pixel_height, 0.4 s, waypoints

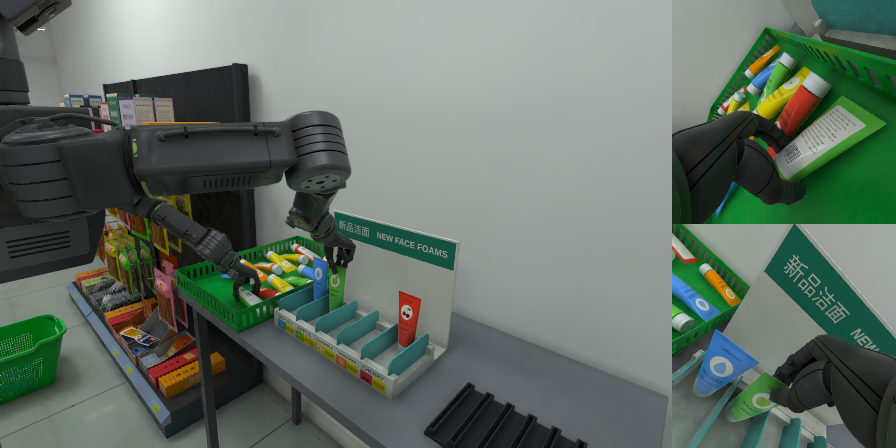R 9 373 864, 3 100 3, 72 -4 70, 3, tips 12 30 105, 20 44 106, 6 46 105, -9 36 47, -18 35 43. L -256 507 972, -10 99 9, -66 0 -75, 44, tips 12 -11 104, 20 -68 106, 5 -67 106, -8 -34 56, -18 -32 50. Base. Camera 535, 0 28 96, 100 -1 0

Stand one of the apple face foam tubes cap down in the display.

R337269159500500500497t503515495i498491496m499493497r500500500l500500500 L245295026500501500501t500500500i500500500m500500500r500500500l500500500 B500500500
